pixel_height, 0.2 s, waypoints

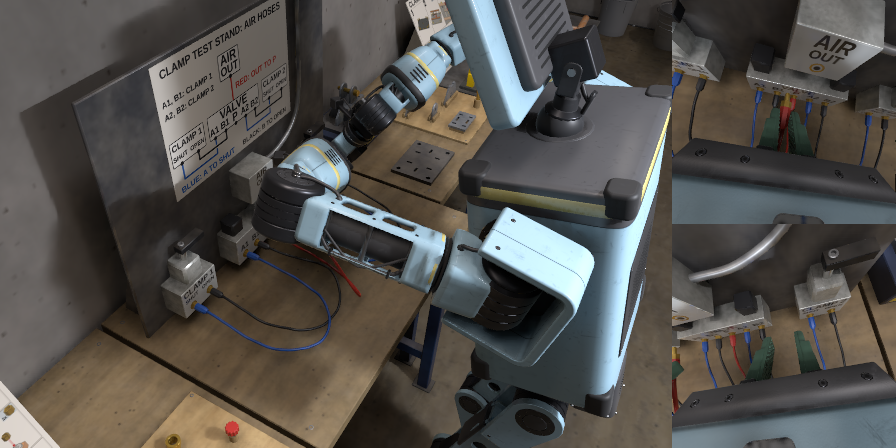R -15 872 1210, -52 80 30, 51 1 86, 30. L -110 884 1043, -50 81 31, 51 -1 86, 14. Base. Camera 1082, 1 67 75, 100 -1 0

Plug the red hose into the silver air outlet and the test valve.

R333148227499500499500 L284193211500499500487 B500500500
